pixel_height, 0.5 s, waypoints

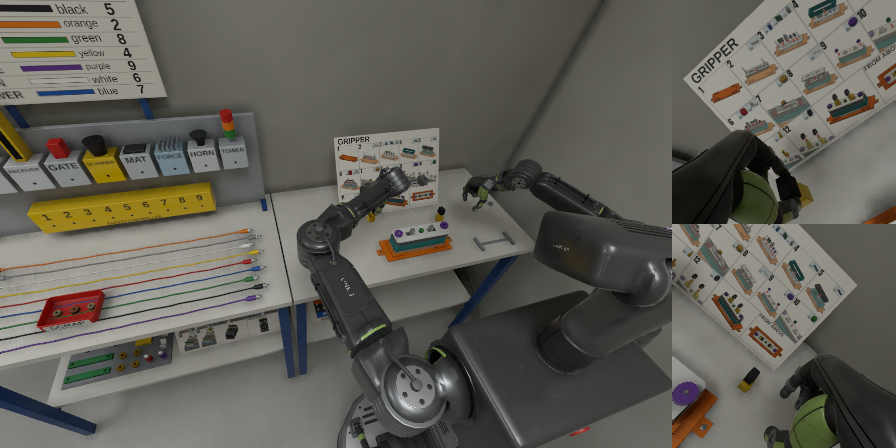R 511 668 767, 2 100 1, -36 0 93, 22, tips 15 21 124, 15 73 125, 6 44 74, -10 40 66, -22 39 59. L 175 685 734, 0 100 0, 29 0 -96, 11, tips 16 -28 124, 16 -63 125, 7 -45 62, -10 -43 56, -22 -41 51. Base. Camera 815, 5 72 69, 100 -7 0

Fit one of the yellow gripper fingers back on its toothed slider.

R488201182500491500501t500501500i500500500m500500500r500500500l501500500 L394205175500500500489t501488497i502511496m500500500r500501500l500500500 B501500500
